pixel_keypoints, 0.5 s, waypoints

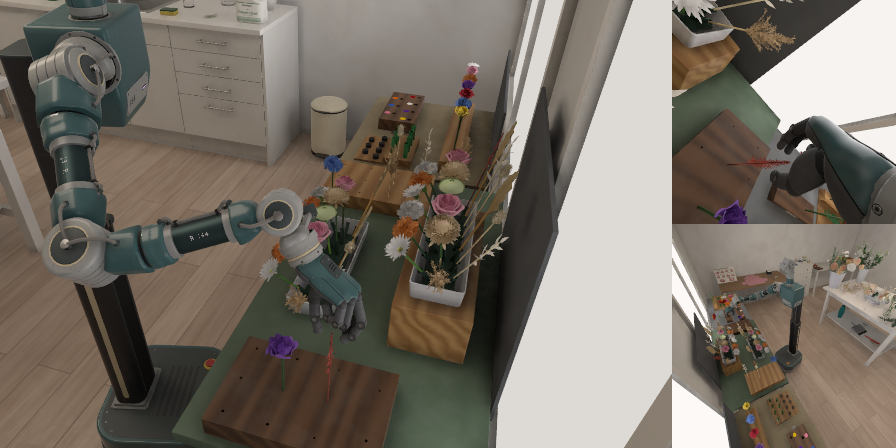R -6 178 862, -12 93 34, 96 20 -20, 32, tips 14 23 125, 23 70 125, 6 70 126, -10 40 66, -21 39 59. Base. Camera 893, 3 -81 -59

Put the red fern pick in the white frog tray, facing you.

R501590513477676513509689512t500500500i500501501m500500500r500500500l500500500 B500500500
